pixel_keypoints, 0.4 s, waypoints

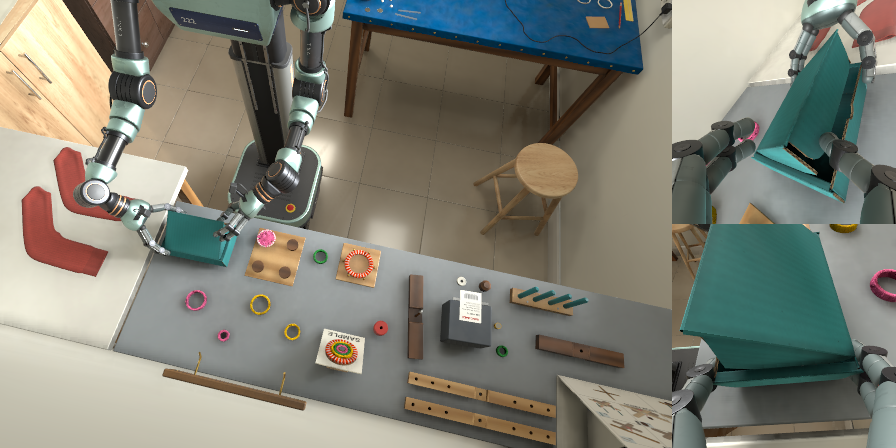R -492 23 1153, 62 43 65, -23 90 -38, 114, tips 0 -65 147, 12 66 147, -12 67 147. L -329 11 1099, -78 60 19, -24 -56 79, 60, tips 0 42 145, 12 -35 147, -12 -35 147. Base. Camera 1131, 3 -38 -92

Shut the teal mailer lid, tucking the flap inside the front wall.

R299483500344483498330536503t500524503i500474503m500471503 L411475479383495492375514493t500495501i500500500m500500500 B500500500
